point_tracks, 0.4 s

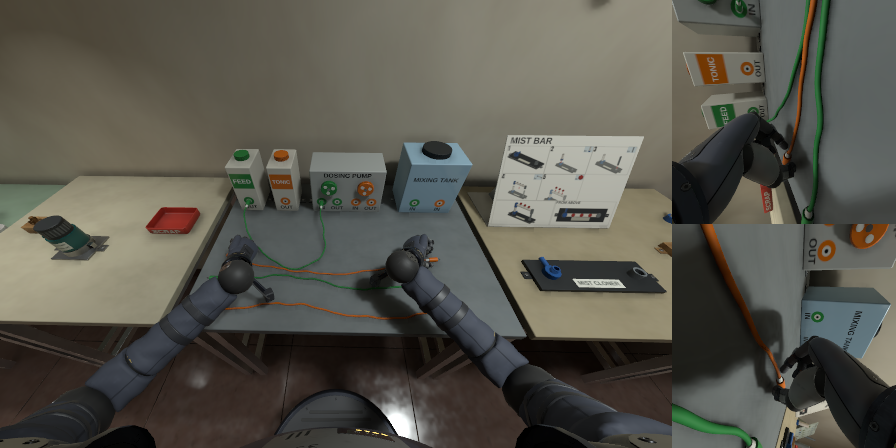R 280 108 689, 75 41 51, -7 -73 68, 11, tips 14 29 124, 15 66 125, 6 44 74, -10 40 66, -21 39 59. L -309 103 693, -71 25 66, -35 69 -64, 11, tips 14 -28 124, 15 -65 125, 7 -43 74, -10 -40 66, -22 -39 60. Base. Head 0 47. Camera 588, 0 -68 -73
0: (402.6, 244.1, 0.627)
1: (427.7, 262.4, 0.678)
2: (424.3, 254.0, 0.699)
3: (0.014, 0.029, 0.124)
4: (0.015, 0.066, 0.125)
5: (0.006, 0.044, 0.074)
6: (-0.010, 0.040, 0.066)
7: (-0.021, 0.039, 0.059)
10: (253.0, 249.7, 0.613)
11: (231.8, 260.5, 0.683)
12: (238.3, 252.5, 0.703)
13: (0.014, -0.028, 0.124)
14: (0.015, -0.065, 0.125)
15: (0.007, -0.043, 0.074)
16: (-0.010, -0.040, 0.066)
17: (-0.022, -0.039, 0.060)
base: (0.000, 0.000, 0.000)
head: (-0.001, 0.819)

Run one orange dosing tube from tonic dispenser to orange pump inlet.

0: (402.6, 244.2, 0.627)
1: (427.2, 261.4, 0.681)
2: (424.7, 255.2, 0.697)
3: (0.015, 0.034, 0.124)
4: (0.016, 0.058, 0.126)
7: (-0.022, 0.039, 0.060)
10: (253.1, 249.8, 0.614)
11: (232.8, 259.4, 0.687)
12: (237.5, 253.7, 0.701)
13: (0.015, -0.033, 0.124)
14: (0.016, -0.058, 0.126)
17: (-0.022, -0.039, 0.059)
